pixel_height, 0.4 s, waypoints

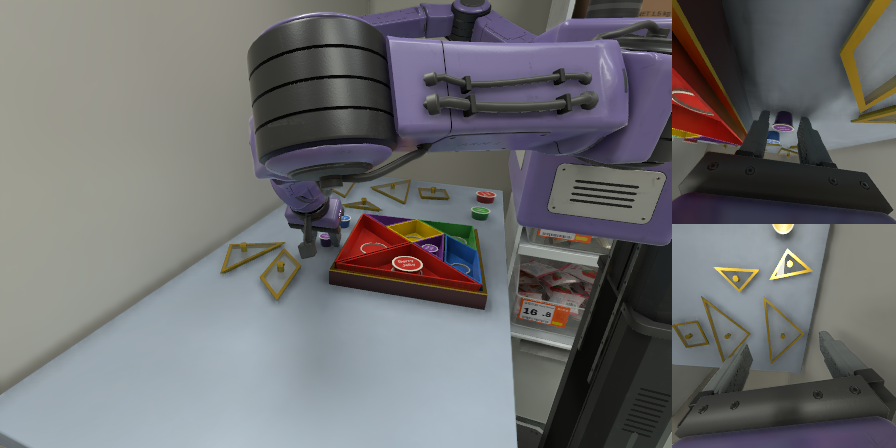R -8 154 1037, 0 100 0, -100 0 10, 94. L -18 332 690, 17 78 61, -96 0 26, 40. Base. Camera 355, 1 40 92, 100 -1 0

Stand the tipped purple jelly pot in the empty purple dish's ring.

R331121201 L326223044481500506500 B500500500
